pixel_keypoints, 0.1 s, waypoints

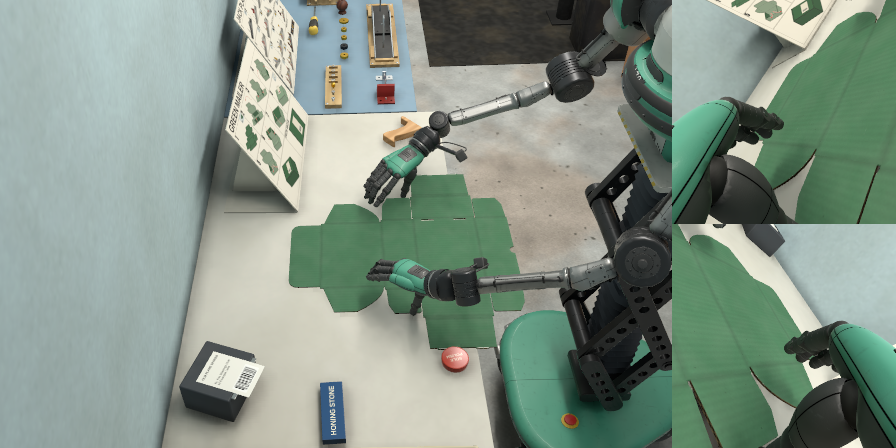R 136 -67 1870, -34 79 51, -66 19 -73, 96, tips 16 -13 123, 21 106 124, 4 106 125, -13 107 122, -28 104 102. L 133 149 1645, -34 55 76, 65 72 -23, 96, tips 15 12 123, 21 -106 124, 4 -106 125, -13 -107 122, -28 -104 102. Base. Camera 2085, -4 -72 -69

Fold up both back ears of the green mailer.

R570403498566457498538468498t500500500r500500500 L581554504576623503541567503t500501500m500500500r500500500 B500500500
